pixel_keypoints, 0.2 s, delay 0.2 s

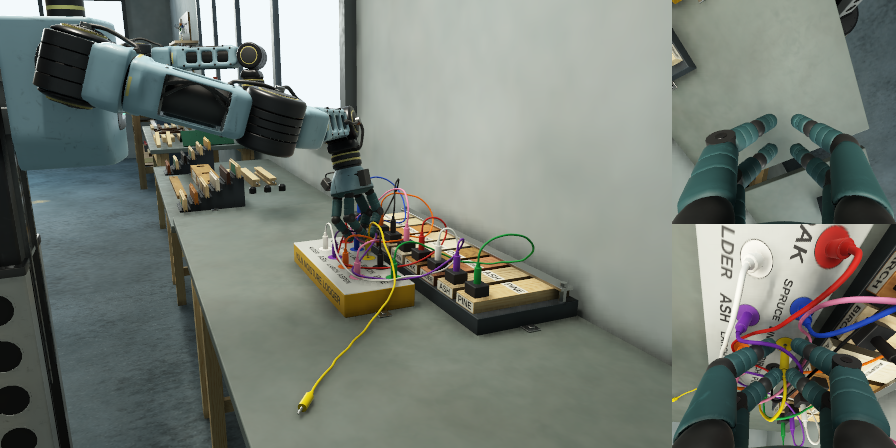R 51 18 1142, 20 98 4, 77 -18 62, 14, tips 19 -15 131, 19 15 131, -19 9 130, -19 -9 130. L -214 -214 1493, 1 98 18, -100 -1 9, 14, tips 19 15 131, 19 -15 131, -19 -15 131, -19 15 131. Base. Camera 419, -2 -96 -27

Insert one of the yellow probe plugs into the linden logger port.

R512427502518516502530511502t500501501i500500500m497491496r498510496 L417309500414378500424378500t500500500i500500500m500499500r500500500 B500500500
